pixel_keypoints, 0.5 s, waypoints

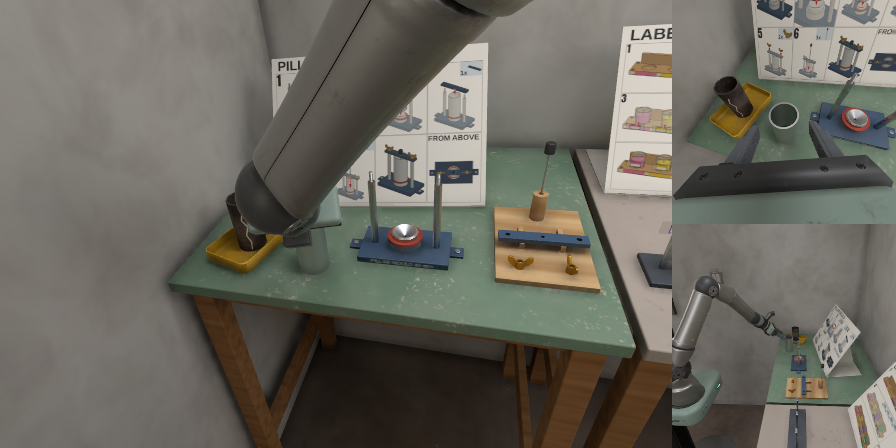R -48 -7 612, 3 10 99, 99 -12 -2, 70. Camera 460, -11 -82 -57

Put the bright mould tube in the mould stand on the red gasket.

R462483595442502577499492577
